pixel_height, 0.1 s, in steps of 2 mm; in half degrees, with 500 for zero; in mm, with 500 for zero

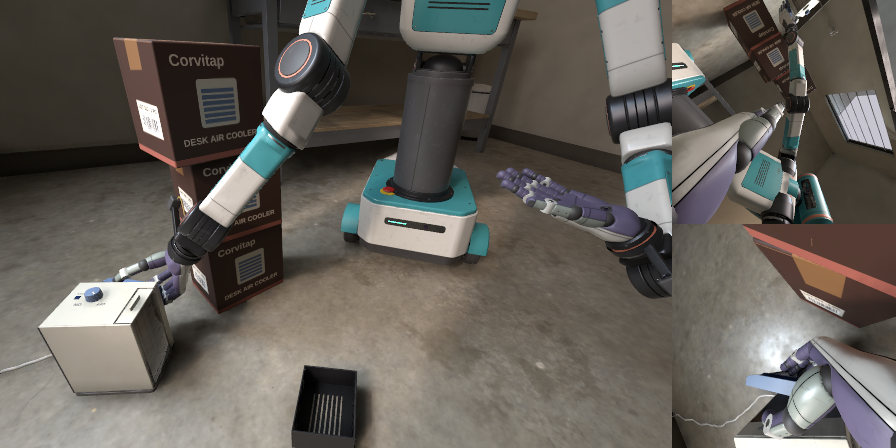R -385 441 503, -88 33 -35, 10 84 53, 60, tips 15 10 122, 21 85 123, 4 86 123, -13 86 119, -28 97 101. L 345 118 427, -35 -93 4, 78 -32 -54, 27, tips 56 -104 74, 27 -141 92, 5 -150 97, -17 -142 92, -40 -121 80. Camera 575, 3 49 87, 100 -5 0

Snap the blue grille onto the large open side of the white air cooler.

R133284066504496503495t500502500i500498500m500495500r500496500l500496502 L580159228500500500501t500500500i500500500m500501501r500500500l500501500
